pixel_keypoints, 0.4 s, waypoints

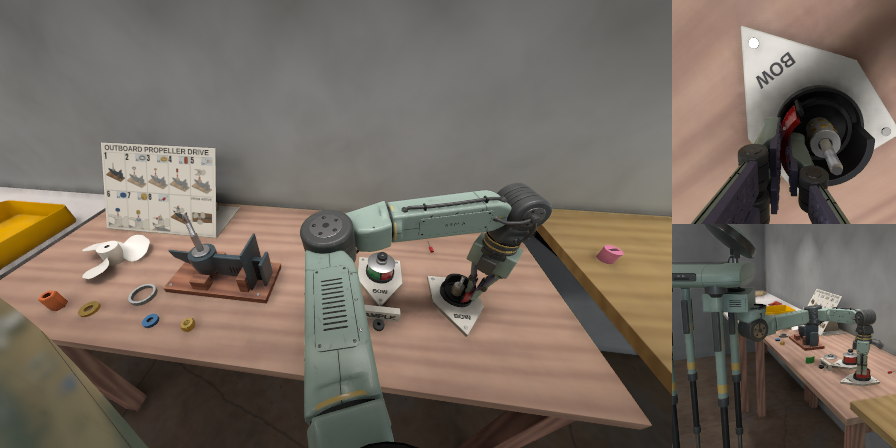R 343 162 605, 0 79 61, -71 -43 56, 4. Base. Camera 562, 0 -79 -61

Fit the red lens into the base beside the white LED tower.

R654548509638602512631596505 B500500500
